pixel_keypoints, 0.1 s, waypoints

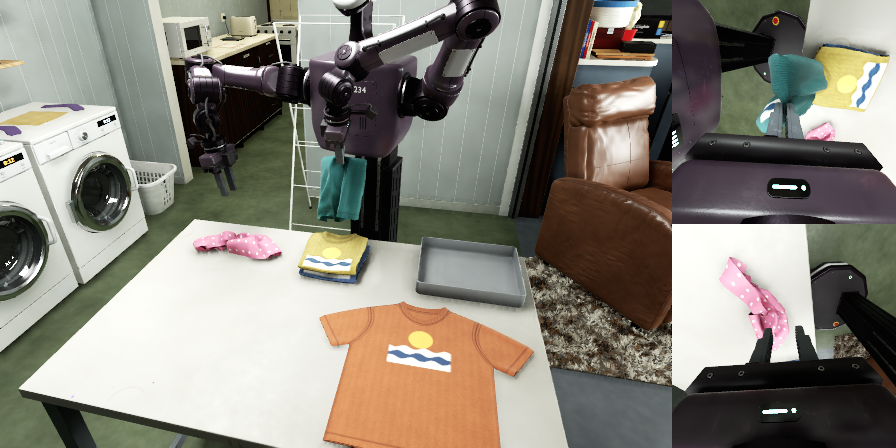R -315 -102 1271, 18 88 44, 38 -48 79, 32. L 13 -181 1193, 7 70 71, -21 70 -68, 4. Base. Camera 1513, -1 -86 -51

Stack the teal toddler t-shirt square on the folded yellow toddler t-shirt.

R380389500 L502358524505412531506407525 B500500500
